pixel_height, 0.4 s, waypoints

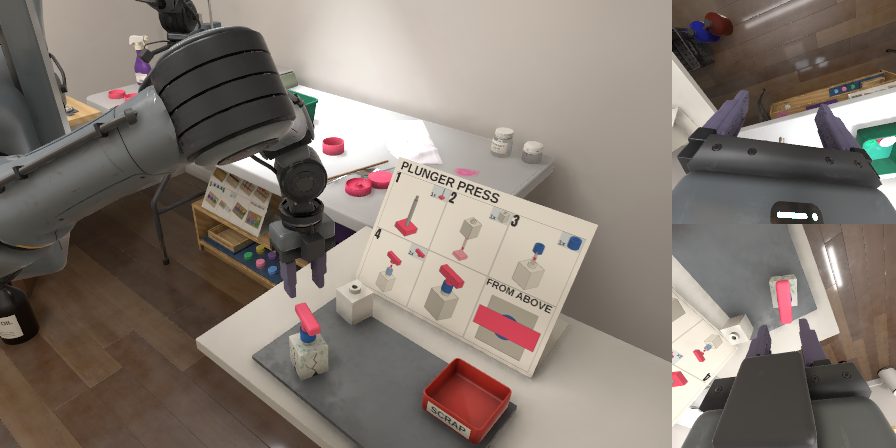R -52 549 674, 0 100 0, -87 0 -49, 42. L -354 431 1219, 0 100 0, -35 0 94, 94. Base. Camera 741, 0 54 84, 100 0 0

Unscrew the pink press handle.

R305295179500509500500 L191104311500500500500 B500500500
